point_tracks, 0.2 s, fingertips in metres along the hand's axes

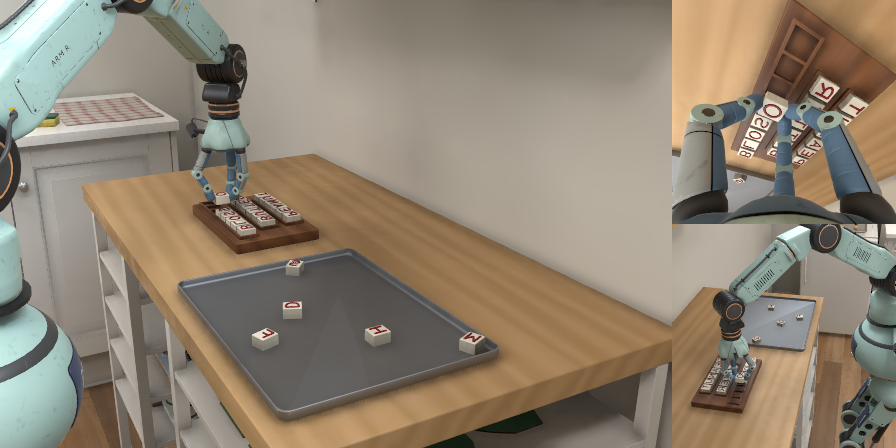R -213 -63 1475, 0 95 32, 91 -14 40, 20, tips 0 -34 146, 8 5 146, -8 6 147. Base. Camera 1377, -1 -94 -33
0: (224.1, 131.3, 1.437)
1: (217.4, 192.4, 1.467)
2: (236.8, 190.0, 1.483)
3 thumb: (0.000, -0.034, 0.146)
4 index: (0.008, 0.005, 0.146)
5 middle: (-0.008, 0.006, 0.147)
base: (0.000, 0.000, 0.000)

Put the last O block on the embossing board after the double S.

0: (221.8, 131.7, 1.446)
1: (218.9, 191.9, 1.480)
2: (231.0, 190.3, 1.490)
3 thumb: (0.000, -0.028, 0.145)
4 index: (0.006, 0.002, 0.145)
5 middle: (-0.006, 0.001, 0.144)
